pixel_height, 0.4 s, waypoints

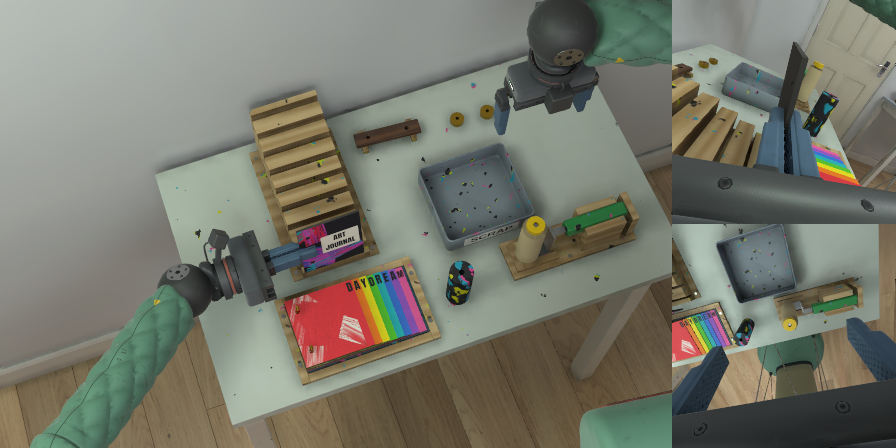R 245 1347 772, 0 100 0, 95 0 30, 110. L -102 1590 668, 94 1 34, 33 -18 -92, 3. Base. Camera 1708, -3 91 41, 100 4 0

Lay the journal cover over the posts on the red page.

R539113362500500500500 L305268117451498487497 B500500500
